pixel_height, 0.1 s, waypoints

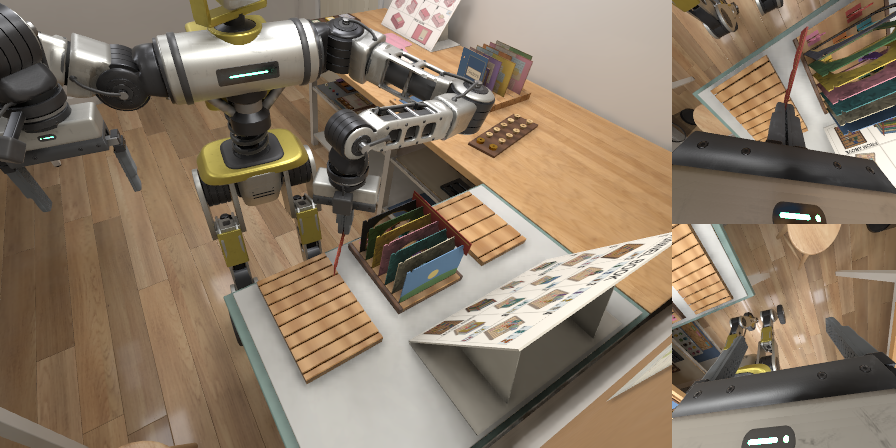R -352 360 392, 0 100 0, -92 0 -38, 110. L 27 518 472, 0 100 0, 98 0 -21, 1. Base. Camera 700, 1 73 68, 100 -2 0

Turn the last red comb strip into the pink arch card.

R090191339 L365219202500465500499 B500500500
